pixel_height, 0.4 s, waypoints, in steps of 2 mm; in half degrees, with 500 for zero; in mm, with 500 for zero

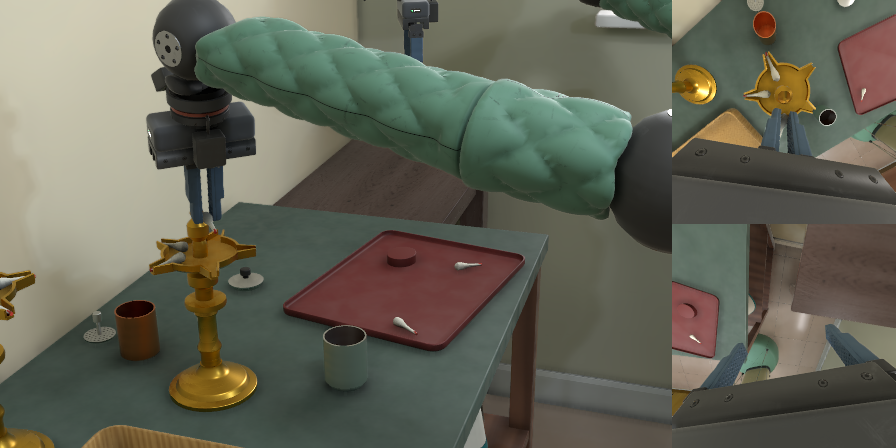R 129 379 1719, 0 100 0, -3 0 100, 110. L -165 384 1012, -6 98 17, 93 -1 36, 11. Camera 1457, -1 37 93, 100 4 0

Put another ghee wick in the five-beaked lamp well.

R412063539500500500500 L203236520499499500498
